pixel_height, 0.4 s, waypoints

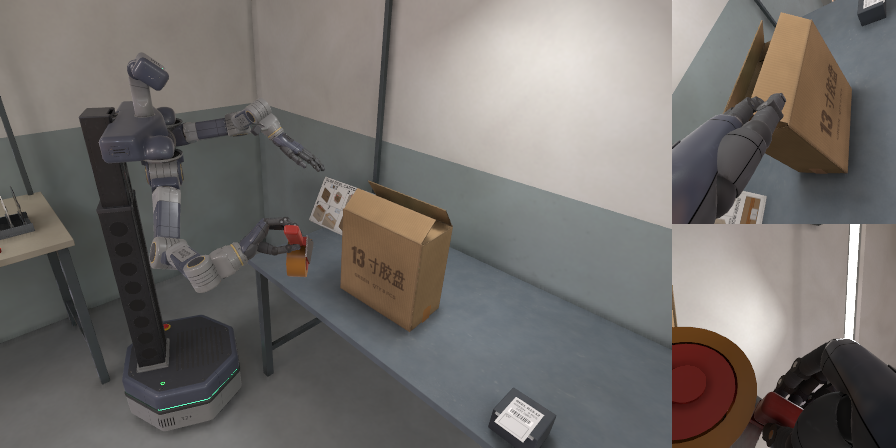R -89 524 911, 98 17 9, 5 -69 72, 16, tips 16 30 124, 21 61 125, 4 61 125, -12 60 122, -27 59 108. L -139 522 1372, 3 100 0, -98 3 21, 30, tips 55 -103 75, 27 -143 96, 4 -153 102, -18 -144 98, -40 -123 86. Base. Camera 996, 1 46 89, 100 -2 0

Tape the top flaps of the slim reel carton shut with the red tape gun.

R294238474500500500485t504531488i499486495m500494498r501495498l500500500 L291172475500500500499t501500500m500500500r500500500l500500500 B502452534
